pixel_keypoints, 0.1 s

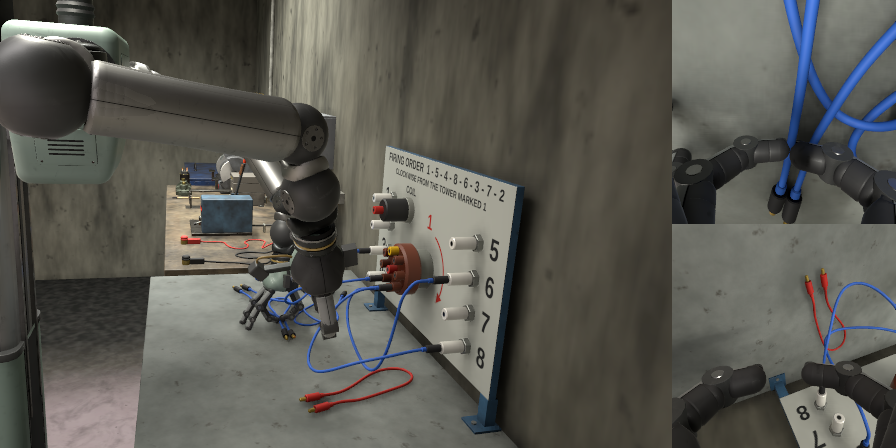R -20 146 867, 5 80 59, -24 -56 79, 24, tips 0 -22 129, 23 100 131, 0 20 130, -23 100 131. L -150 253 1459, -9 99 7, 92 5 38, 0, tips 0 13 127, 23 -85 141, 0 -4 132, -23 -81 144. Base. Camera 602, 6 -97 -23

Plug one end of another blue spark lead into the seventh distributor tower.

R480551500489657498482624502t500500500i500503498m500500500r500503497 L439574496439643496432643496t500482488i500506503m500530473r500504502 B500500500
